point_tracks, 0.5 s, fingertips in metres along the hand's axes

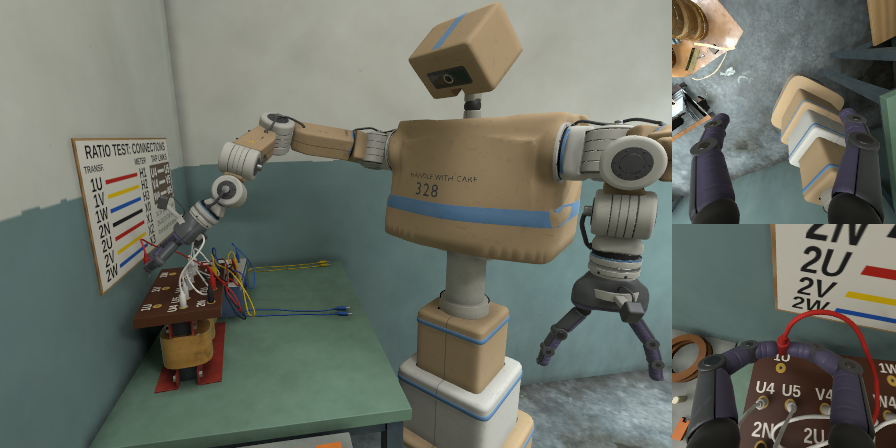R -400 92 772, -72 68 -10, -33 -21 92, 7, tips 0 -13 130, 0 10 130. L 401 214 562, 3 97 24, -96 -4 28, 126, tips 0 75 146, 0 -74 147. Base. Camera 531, -3 -97 -23
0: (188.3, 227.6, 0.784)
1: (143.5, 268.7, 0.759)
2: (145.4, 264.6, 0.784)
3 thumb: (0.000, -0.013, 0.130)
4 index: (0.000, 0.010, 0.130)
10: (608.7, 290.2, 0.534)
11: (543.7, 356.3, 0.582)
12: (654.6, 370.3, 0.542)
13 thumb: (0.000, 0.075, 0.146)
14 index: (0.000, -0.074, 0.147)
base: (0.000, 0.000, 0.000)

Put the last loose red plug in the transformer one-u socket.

0: (188.1, 246.7, 0.792)
1: (144.0, 287.3, 0.770)
2: (145.3, 283.9, 0.788)
3 thumb: (0.000, -0.006, 0.126)
4 index: (0.000, -0.002, 0.122)
10: (608.7, 290.1, 0.534)
11: (543.8, 356.3, 0.582)
12: (654.7, 370.2, 0.541)
